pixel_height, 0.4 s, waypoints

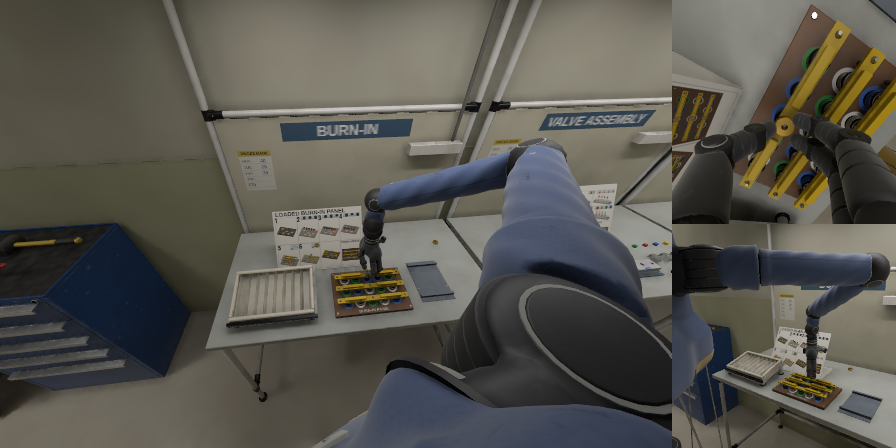R 140 804 643, 0 100 -1, 54 -1 -84, 19, tips 0 -21 177, 15 20 178, -15 19 178. Base. Camera 888, 0 64 77, 100 0 0

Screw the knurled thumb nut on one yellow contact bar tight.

R366268084500412501496t500502500i500498500m500499500 B500500500
